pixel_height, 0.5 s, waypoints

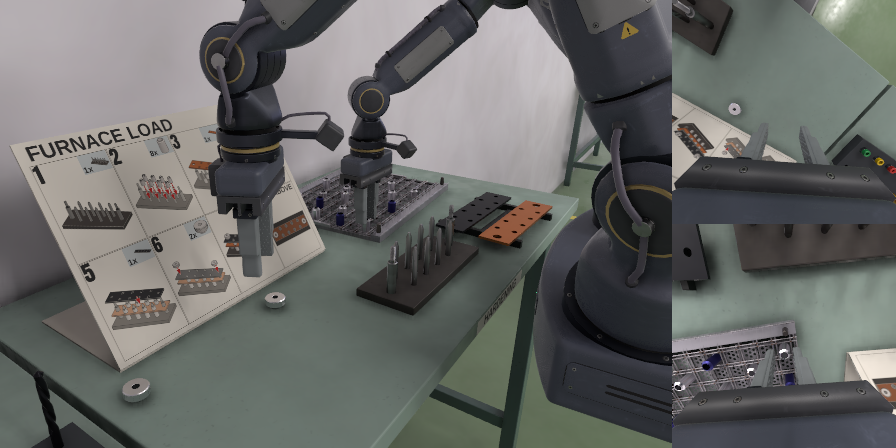R 56 376 935, 0 100 0, -59 0 -81, 25. L -92 272 549, 0 100 0, -13 0 -99, 44. Base. Camera 418, 0 39 92, 100 1 0

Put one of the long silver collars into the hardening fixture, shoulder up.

R365221027500500500475 L258254146 B500500500
